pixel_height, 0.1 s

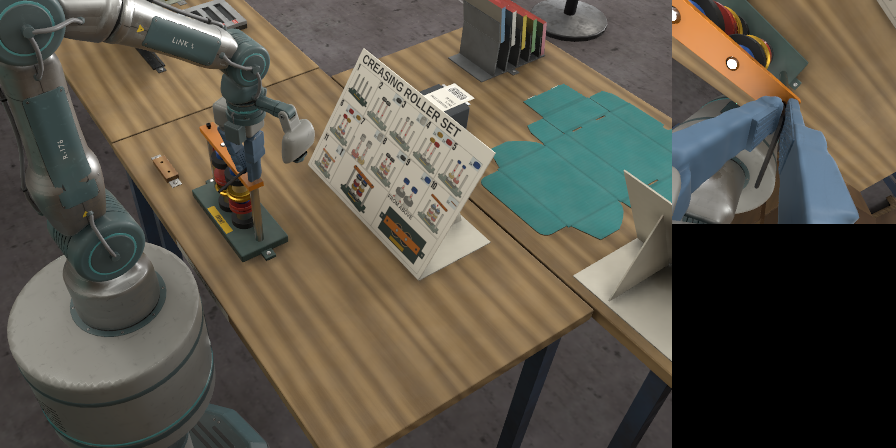R -160 902 1024, 0 100 0, 84 0 -53, 4. Base. Camera 1111, 0 71 70, 100 0 0

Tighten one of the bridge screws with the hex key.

R251171209500507500496 B500500500
